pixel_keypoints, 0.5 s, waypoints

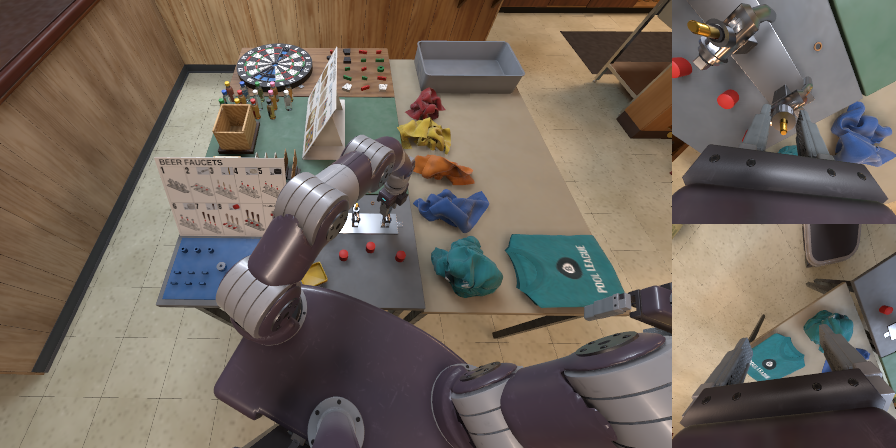R 553 194 531, 0 50 87, -91 -37 21, 94. L 183 -54 958, 1 49 87, 71 -62 34, 37. Base. Head 25 60. Camera 918, 0 -50 -87

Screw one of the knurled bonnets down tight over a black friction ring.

R849627500 L557444500547466504555485496 B500500500
